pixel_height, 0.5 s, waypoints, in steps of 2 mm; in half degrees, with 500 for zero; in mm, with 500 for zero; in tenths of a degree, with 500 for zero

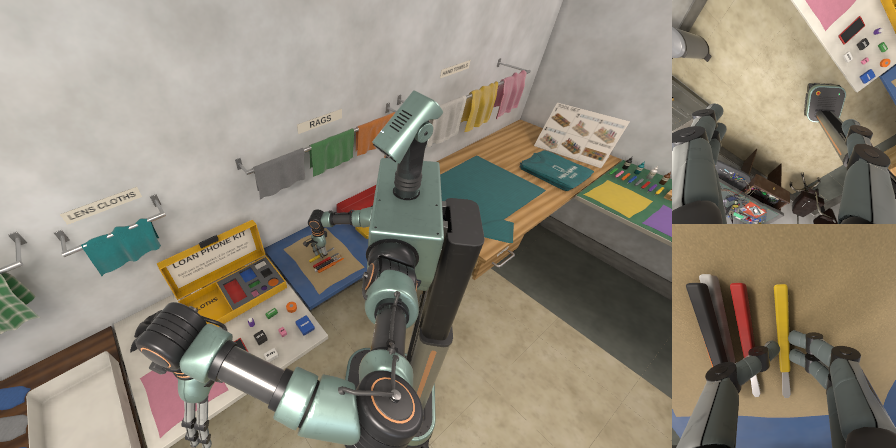R -117 1273 1133, 0 100 0, -60 0 80, 9, tips 0 -13 145, 12 13 147, -12 13 147. L -245 676 245, 0 100 0, 18 0 98, 126, tips 0 75 145, 12 -74 147, -12 -74 147. Base. Camera 2072, -2 69 73, 100 3 0

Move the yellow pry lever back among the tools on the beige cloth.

R319252405499499500491t500506497i500494498m500494498 L217396698 B500500500
